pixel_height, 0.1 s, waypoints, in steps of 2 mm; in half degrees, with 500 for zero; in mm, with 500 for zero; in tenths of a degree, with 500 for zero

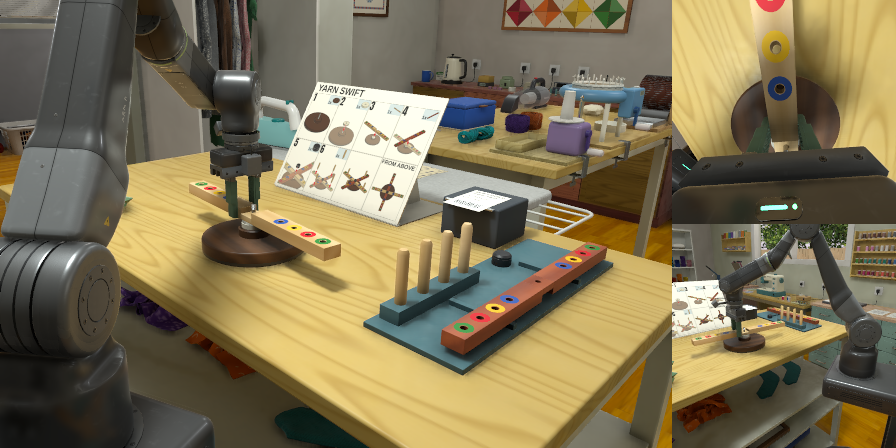R -173 349 1061, 0 100 1, 77 0 64, 35. Base. Camera 1399, 1 33 94, 100 -2 0

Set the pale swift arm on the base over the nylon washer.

R243211522501500500490 B500500500
